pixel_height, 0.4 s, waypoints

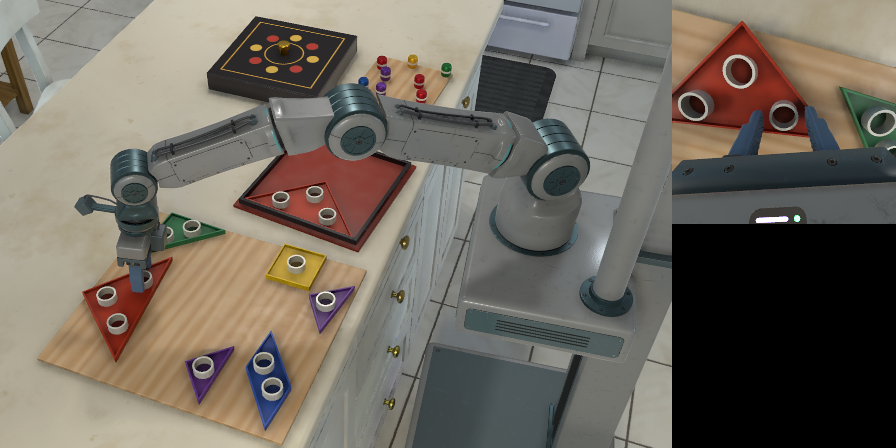R -340 1060 974, -11 99 0, 5 1 100, 47. Base. Camera 1096, 0 69 72, 100 0 0

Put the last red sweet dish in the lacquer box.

R141274033500500500478
